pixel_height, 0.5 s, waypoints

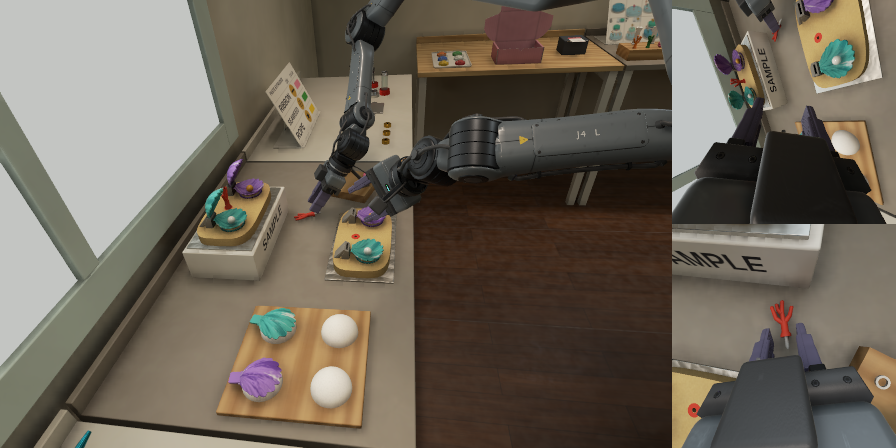R -112 647 963, -58 81 -9, -16 0 99, 34. L 21 460 679, -55 67 50, 43 74 -52, 56. Base. Camera 690, -5 60 80, 100 8 0

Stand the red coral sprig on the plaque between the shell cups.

R312210020500500499484 L361198229518491491500 B500500500
